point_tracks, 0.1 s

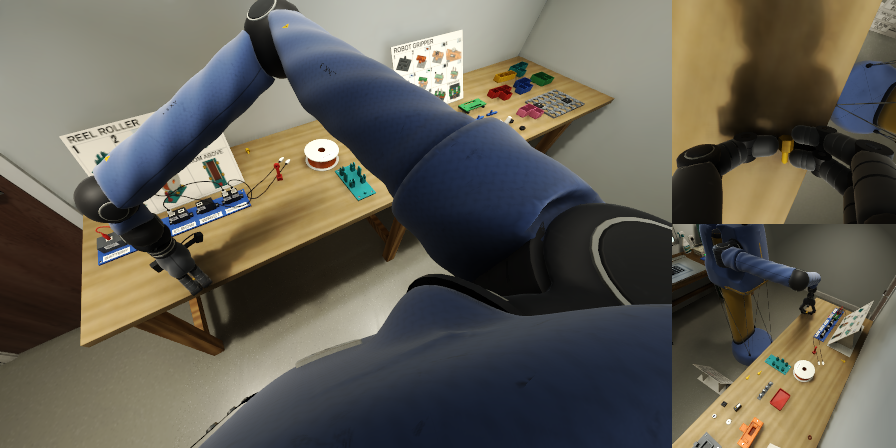R -415 161 753, 0 57 82, 70 59 -41, 13, tips 0 -18 158, 15 18 160, -15 17 160. Base. Camera 1561, 0 -57 -82
0: (175.9, 258.3, 0.655)
1: (194.1, 272.9, 0.760)
2: (199.3, 280.2, 0.746)
3: (0.000, -0.018, 0.158)
4: (0.015, 0.018, 0.160)
5: (-0.015, 0.017, 0.160)
base: (0.000, 0.000, 0.000)

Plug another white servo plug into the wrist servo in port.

0: (175.9, 258.4, 0.655)
1: (194.3, 273.1, 0.760)
2: (199.2, 280.1, 0.747)
3: (0.000, -0.021, 0.158)
4: (0.015, 0.019, 0.160)
5: (-0.015, 0.012, 0.160)
